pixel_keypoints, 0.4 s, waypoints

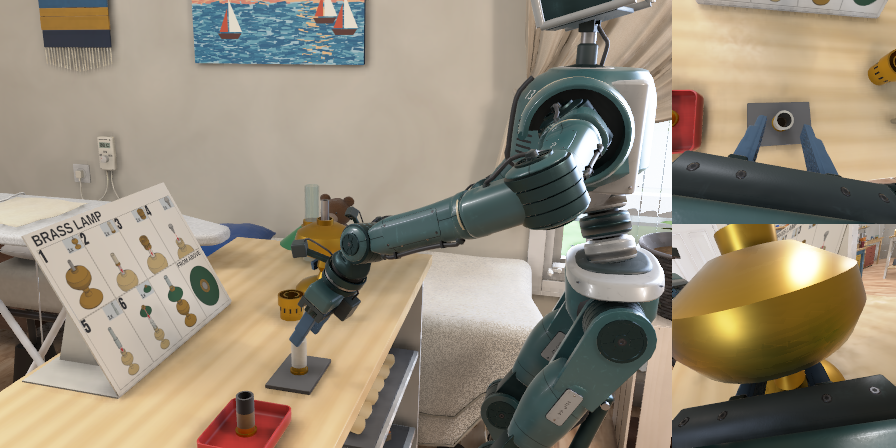R -29 98 1517, -68 36 -63, -72 -19 67, 38. L -50 183 1115, -46 74 50, 52 -24 82, 46. Base. Camera 566, 0 -96 -27

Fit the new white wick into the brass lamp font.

R521532500494565502479559498 L492611516 B500500500
